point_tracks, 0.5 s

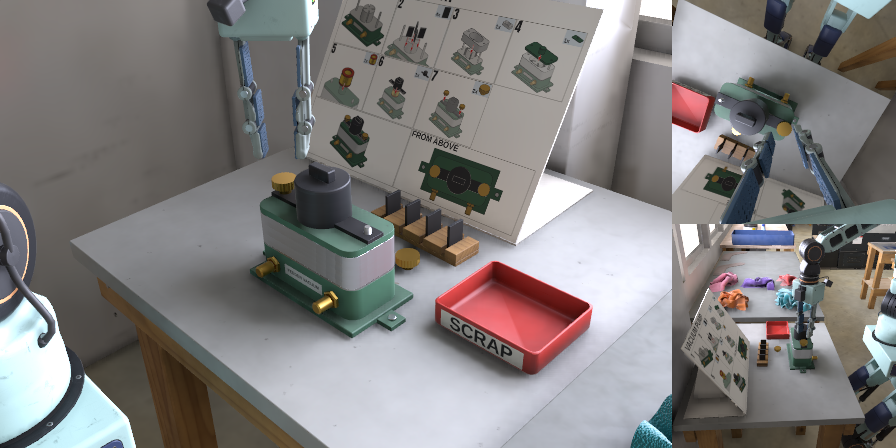R -63 -98 829, 5 86 51, -99 -3 14, 35. Camera 513, -5 -86 -51
0: (269.3, 30.5, 0.768)
1: (303.1, 136.4, 0.825)
2: (255.6, 135.8, 0.833)

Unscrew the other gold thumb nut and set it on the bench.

0: (269.9, 37.8, 0.772)
1: (303.8, 139.9, 0.836)
2: (255.7, 144.9, 0.830)
